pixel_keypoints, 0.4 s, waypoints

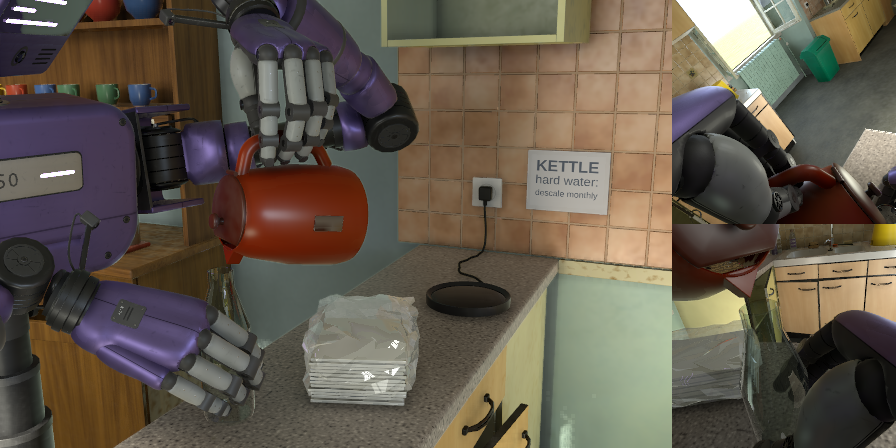R -172 220 1121, 43 57 70, 85 1 -53, 72, tips 27 30 218, 37 127 219, 7 129 219, -22 122 213, -48 125 191. L -99 -113 1092, 7 100 -2, -47 5 88, 0, tips 26 -71 215, 37 -92 220, 8 -87 216, -22 -88 213, -47 -93 191. Camera 552, -2 -97 -23

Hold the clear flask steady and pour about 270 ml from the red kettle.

R347654500372703497409711504t500514499i500491498m500495499r500500500l500500500 L429269499433386500438384500t501473489i498518493m500501499r501506497l500500500
